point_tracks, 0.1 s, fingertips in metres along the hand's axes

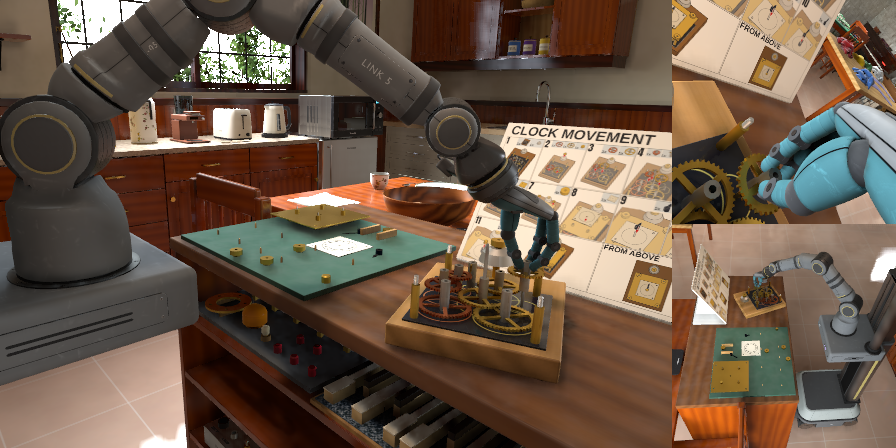R 259 50 672, 6 96 29, 100 -6 -2, 4, tips 12 30 104, 21 46 106, 5 46 105. Base. Camera 323, 1 -97 -26
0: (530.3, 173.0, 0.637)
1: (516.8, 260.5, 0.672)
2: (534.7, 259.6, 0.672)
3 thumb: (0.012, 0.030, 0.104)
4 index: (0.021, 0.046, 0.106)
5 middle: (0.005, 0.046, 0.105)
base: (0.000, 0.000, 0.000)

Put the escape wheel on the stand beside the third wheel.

0: (529.6, 178.6, 0.639)
1: (517.7, 265.6, 0.674)
2: (532.5, 264.7, 0.673)
3 thumb: (0.014, 0.038, 0.102)
4 index: (0.019, 0.040, 0.103)
5 middle: (0.005, 0.043, 0.103)
